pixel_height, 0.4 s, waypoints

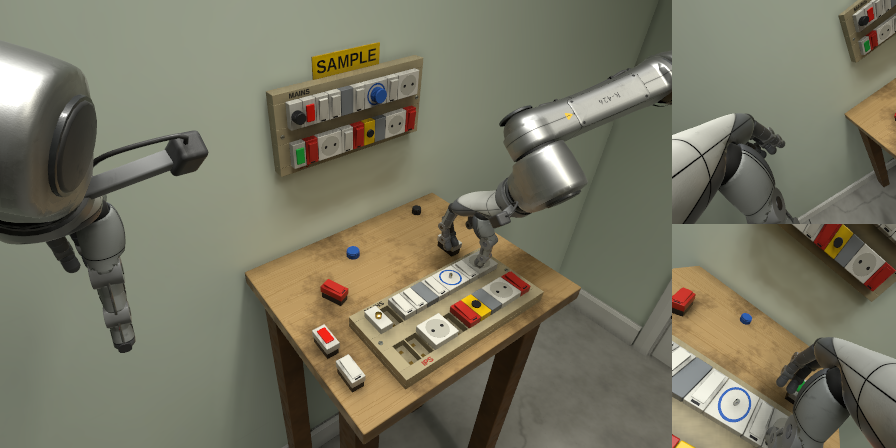R 222 541 633, -1 100 0, -54 0 84, 50, tips 13 17 133, 26 82 135, 7 82 135, -11 46 61. L -209 290 295, 0 100 0, 56 0 -83, 104, tips 9 10 133, 25 -112 135, 6 -113 135, -11 -113 131. Base. Camera 605, -1 60 80, 100 2 0

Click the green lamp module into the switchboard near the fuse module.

R452226063501501500509t499496500i500505500m500505500r500498510 L115287315500500500500 B500500500
